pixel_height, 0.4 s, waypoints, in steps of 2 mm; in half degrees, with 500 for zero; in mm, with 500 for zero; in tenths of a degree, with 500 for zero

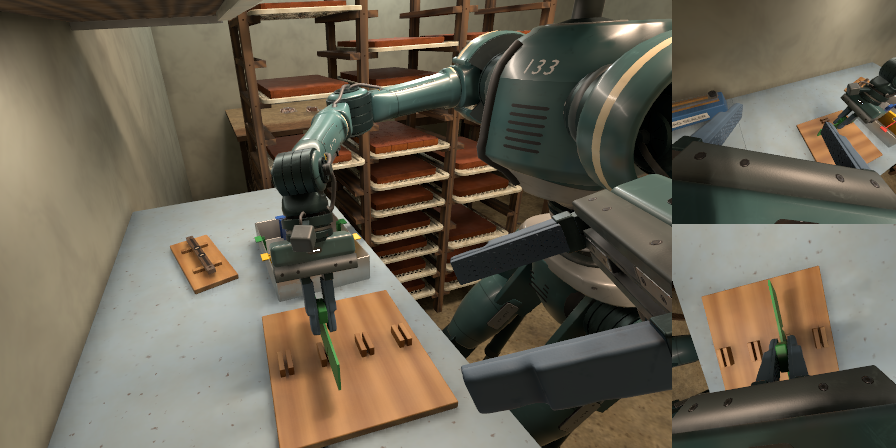R -38 359 405, 9 93 -35, -97 0 -26, 11. L 76 149 174, -89 44 15, 23 14 96, 110. Base. Camera 1261, -3 45 89, 100 6 0

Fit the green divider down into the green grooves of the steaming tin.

R313266482500525499489 B500500500
